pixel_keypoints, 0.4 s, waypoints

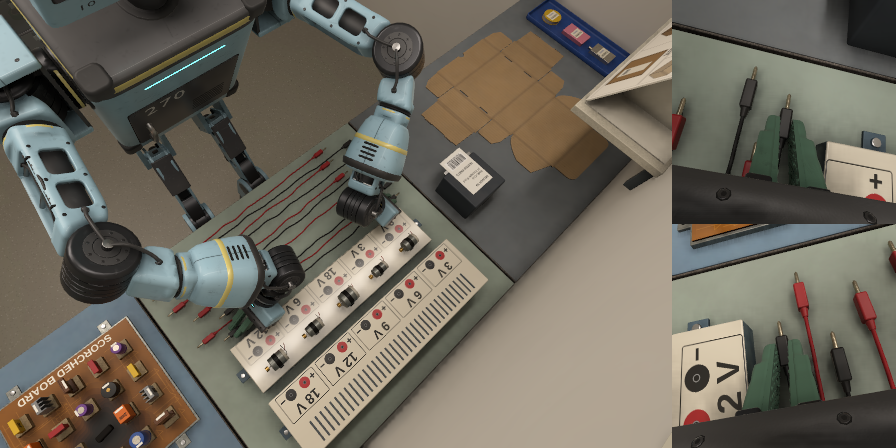R -218 230 872, -55 69 47, -67 -70 24, 10. L 137 -61 1019, 44 -12 89, 67 70 -24, 10. Base. Camera 923, 7 -38 -92

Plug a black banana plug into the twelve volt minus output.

R398630370395669426389657424 L552440413556464434551456432 B500500500
